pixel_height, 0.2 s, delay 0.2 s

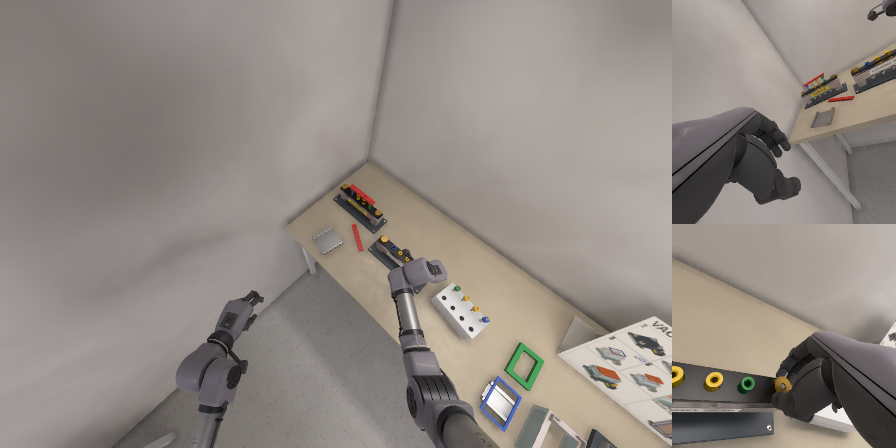R 347 862 242, 0 100 0, 95 0 32, 18, tips 14 32 124, 22 65 125, 5 66 125, -12 43 55, -28 40 51. L -256 759 99, 9 94 33, -24 34 -91, 38, tips 15 -20 125, 23 -73 125, 5 -73 125, -11 -40 66, -27 -37 59. Base. Head 0 62. Camera 968, 0 88 47, 100 0 0

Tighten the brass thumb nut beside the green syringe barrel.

R424273106499507500485t508536482i498481493m500482492r500500500l500500500 L255308208500500500501t500500500i500500500m500499500r500500500l500500500 B500500500
